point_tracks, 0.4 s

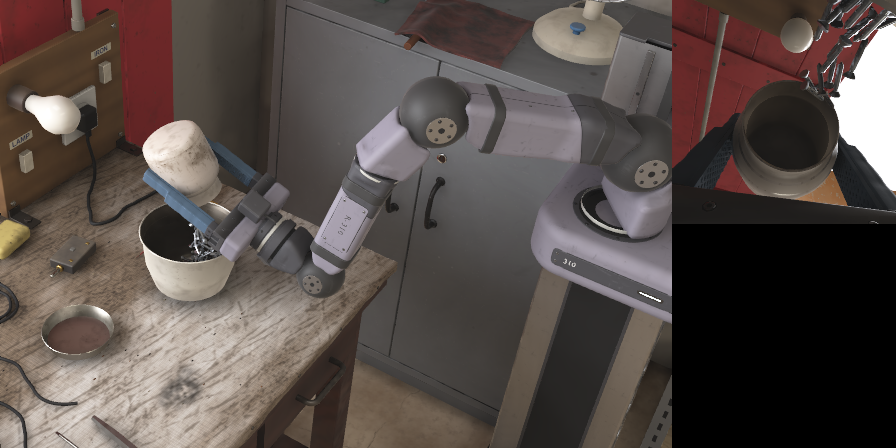R -236 -97 1420, -78 -62 2, -54 67 -51, 87. Camera 1066, 9 -78 -62
0: (237.3, 207.2, 1.418)
1: (195.2, 133.3, 1.447)
2: (149.3, 179.7, 1.393)

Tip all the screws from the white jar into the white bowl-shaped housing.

0: (237.2, 207.3, 1.418)
1: (193.0, 135.5, 1.445)
2: (151.4, 177.8, 1.396)
